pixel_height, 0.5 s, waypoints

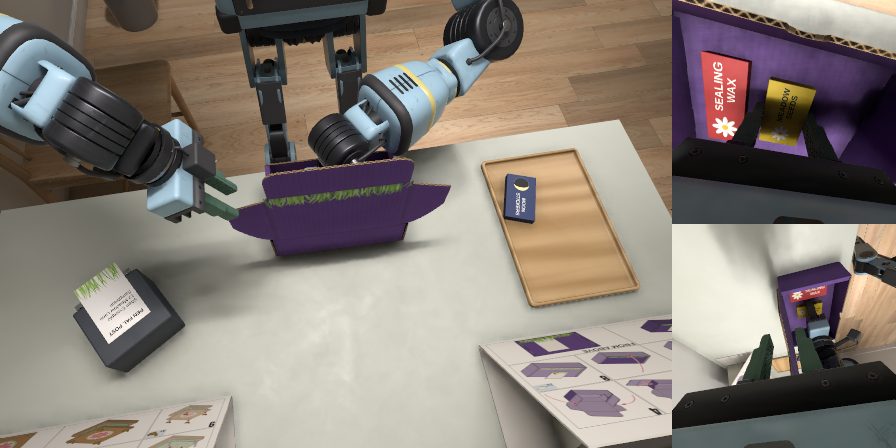R -160 553 296, 42 91 7, -15 -1 99, 30. L -9 766 390, -2 100 0, 99 2 13, 49. Base. Camera 784, -1 91 42, 100 2 0

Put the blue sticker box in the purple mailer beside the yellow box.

R227199231 L337204033500500500507 B500500500
